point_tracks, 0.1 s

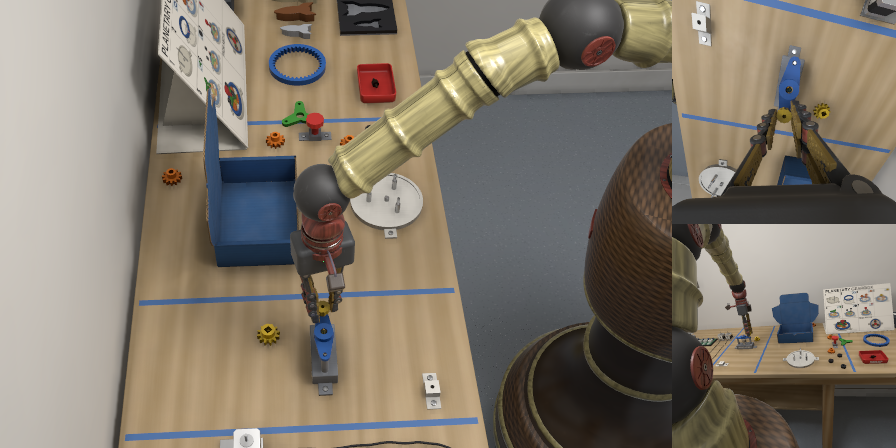R -22 133 1446, -1 64 77, -96 22 -20, 23. Camera 2105, 2 -64 -77
0: (321.6, 258.9, 1.354)
1: (334.0, 299.5, 1.451)
2: (309.7, 305.6, 1.442)

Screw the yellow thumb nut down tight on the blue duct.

0: (321.1, 259.4, 1.355)
1: (331.3, 304.7, 1.445)
2: (311.6, 301.2, 1.449)
